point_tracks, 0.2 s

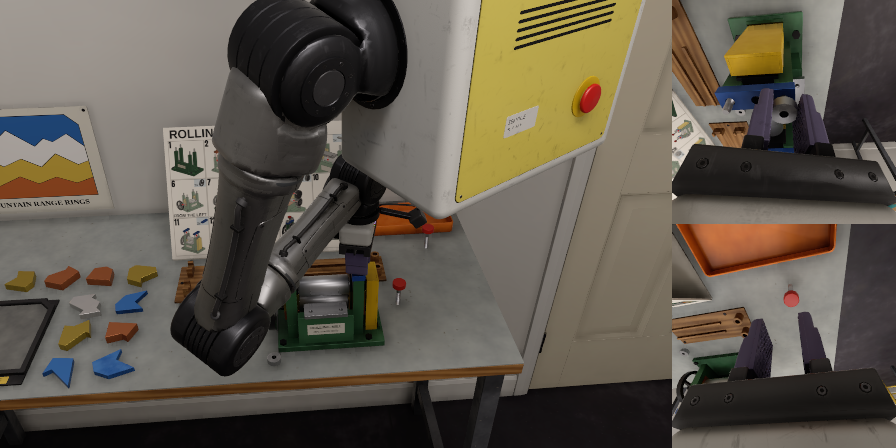R 202 -118 1287, 1 82 57, 100 -5 6, 30. L 40 67 1028, 1 82 58, -18 57 -80, 23. Base. Camera 830, -1 -82 -57
0: (430.2, 120.6, 1.218)
1: (414.6, 170.6, 1.285)
2: (436.5, 169.6, 1.289)
10: (358.0, 204.5, 0.959)
11: (355.4, 268.4, 1.011)
12: (358.9, 253.3, 1.045)
base: (0.000, 0.000, 0.000)

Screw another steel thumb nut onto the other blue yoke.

0: (430.3, 120.4, 1.218)
1: (414.7, 170.5, 1.285)
2: (436.6, 169.4, 1.289)
10: (358.2, 206.6, 0.961)
11: (356.7, 266.0, 1.023)
12: (358.3, 259.0, 1.039)
